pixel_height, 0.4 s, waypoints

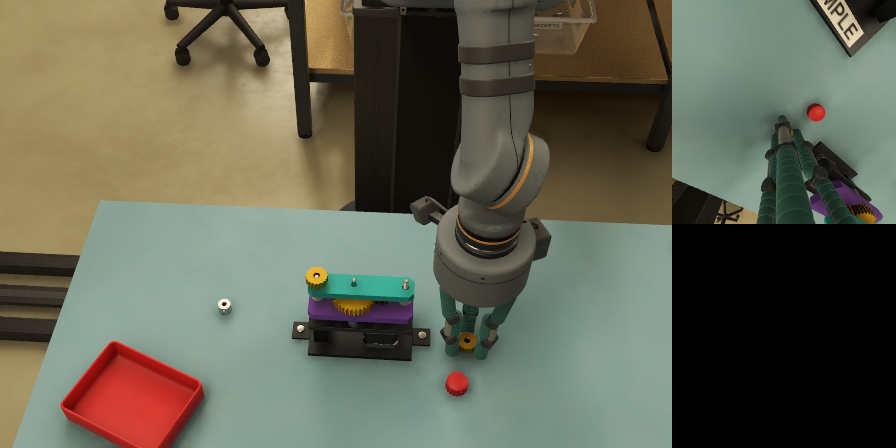R 138 842 537, 0 100 0, -15 0 -99, 24. Base. Camera 857, -2 76 65, 100 2 0

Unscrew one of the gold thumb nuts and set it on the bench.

R466339014500500500515
